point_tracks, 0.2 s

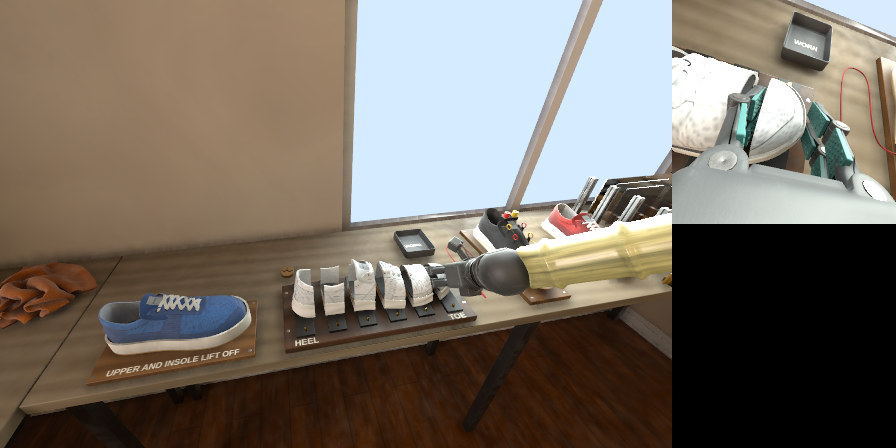R 279 135 742, -14 20 97, 98 -10 17, 58. Camera 565, 0 -84 -55
0: (467.6, 272.5, 0.626)
1: (426.7, 275.9, 0.736)
2: (453.7, 272.1, 0.749)

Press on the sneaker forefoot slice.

0: (468.4, 269.0, 0.621)
1: (427.1, 272.9, 0.730)
2: (454.3, 269.0, 0.743)
